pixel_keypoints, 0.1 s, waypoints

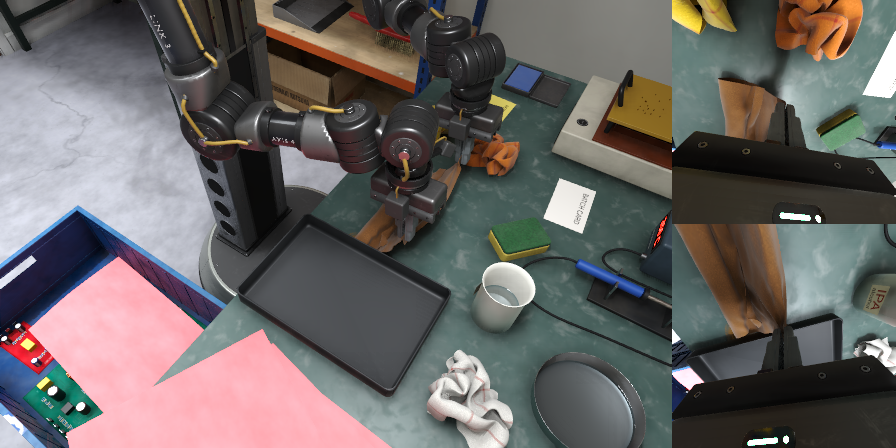R 120 13 808, 9 66 75, 82 38 -43, 3. L 248 -133 924, 11 63 77, 82 38 -43, 2. Base. Camera 741, 0 -61 -79

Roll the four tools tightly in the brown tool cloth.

R563421497554494499569503496 L625311499626391498613384501 B500500500
